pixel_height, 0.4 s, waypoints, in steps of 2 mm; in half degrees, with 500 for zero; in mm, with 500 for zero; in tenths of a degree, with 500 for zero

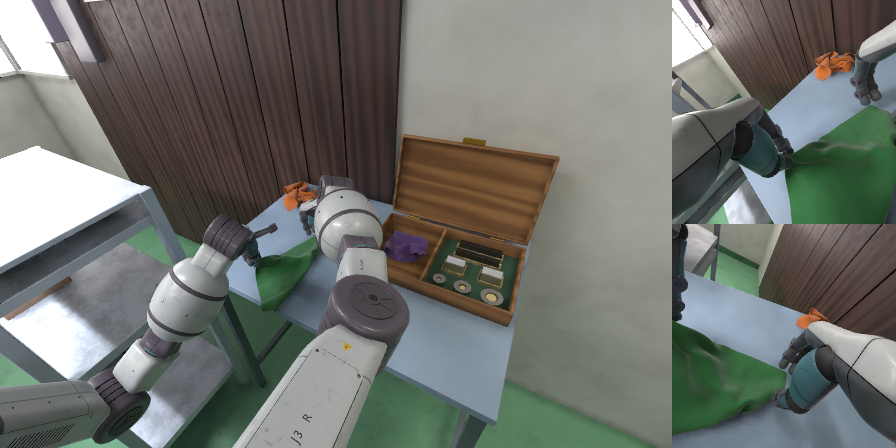R -121 660 800, -3 100 1, -51 -2 86, 39, tips 21 28 153, 30 87 154, 6 87 155. L -295 646 685, 9 99 15, 49 8 -87, 0, tips 20 -46 154, 31 -61 154, 4 -57 153. Base. Camera 1554, -5 61 79, 100 8 0

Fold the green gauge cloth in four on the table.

R314235444500486500501t500500500i500500500m500500500 L254258454500500500501t506463483i497524489m502508495 B500500500
